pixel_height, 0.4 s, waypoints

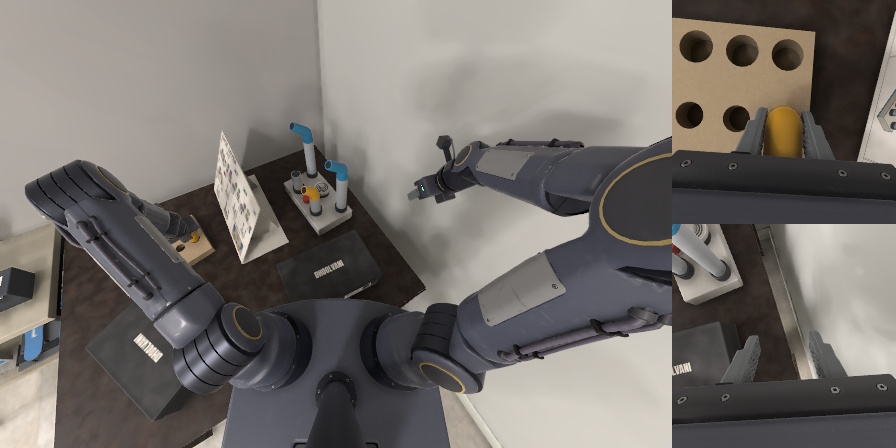R 248 511 410, -13 91 41, 95 0 30, 53. L -576 769 421, -31 88 35, 76 0 65, 35. Base. Head 0 59. Camera 848, 0 86 52, 100 0 0

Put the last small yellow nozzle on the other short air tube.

R420193337 L180205220500520500490 B500500500
